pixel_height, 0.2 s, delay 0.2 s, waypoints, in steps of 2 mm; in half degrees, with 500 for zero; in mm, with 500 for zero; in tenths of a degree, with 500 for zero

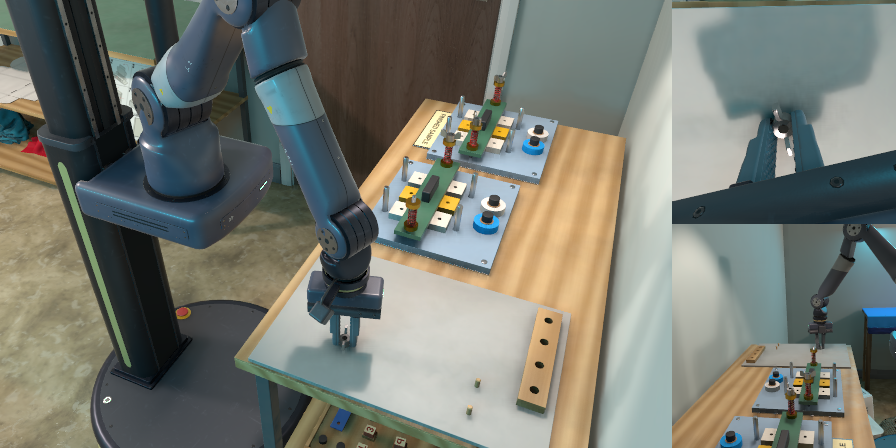R 18 729 631, 0 100 0, -99 0 14, 17. Base. Camera 1531, 0 62 79, 100 -1 0

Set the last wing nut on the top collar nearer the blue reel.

R350311420500500500484 B500500500
